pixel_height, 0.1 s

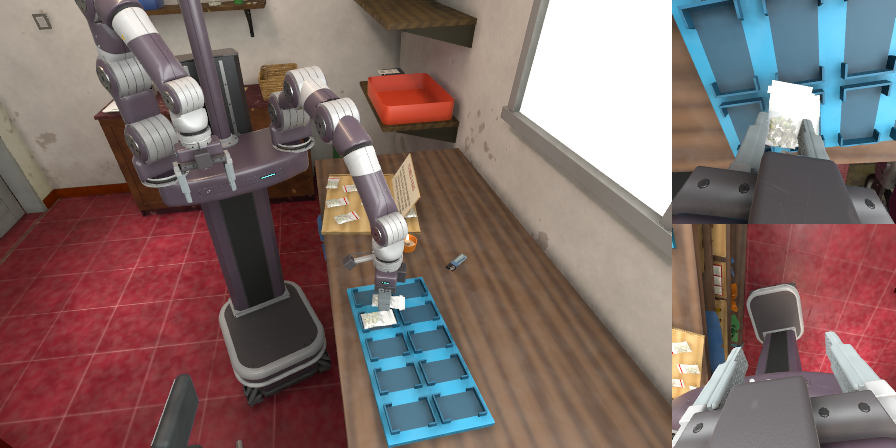R -320 460 746, 0 100 0, -89 0 -45, 94. L 92 720 618, -1 100 -1, -16 -1 -99, 38. Base. Camera 785, -3 61 79, 100 4 0

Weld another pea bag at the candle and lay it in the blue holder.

R209189324500500500500 L383298064500500500494 B519486512
